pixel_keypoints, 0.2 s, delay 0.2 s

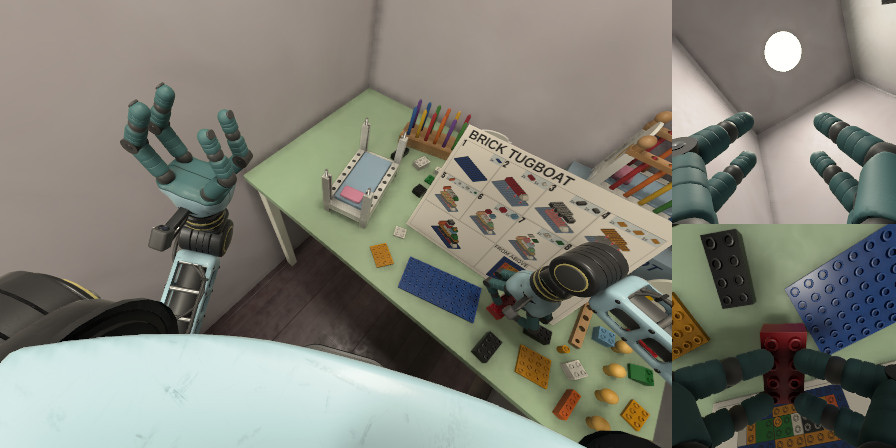R 378 180 577, 0 51 86, -53 -73 44, 12, tips 19 -14 108, 19 14 108, -19 15 109, -19 -15 109. L -149 -104 256, 30 -55 -78, 93 36 10, 46, tips 19 31 131, 19 -31 131, -19 -31 131, -19 31 131. Base. Head 14 59. Camera 656, 0 -51 -86

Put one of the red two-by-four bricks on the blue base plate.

R663572545636606540635593533t500508495i500487490m500485489r500515488 L365457500385364501316322500t500501499i500500500m500500500r500500500 B500500500
